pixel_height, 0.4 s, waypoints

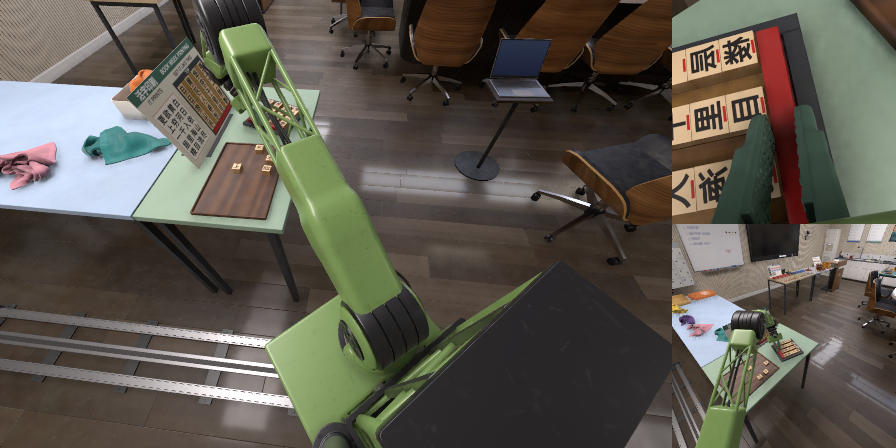R -280 639 942, 60 74 -29, -43 0 -90, 17. Base. Camera 669, 0 82 57, 100 0 0

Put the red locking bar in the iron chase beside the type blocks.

R266123028500500500515 B500500500
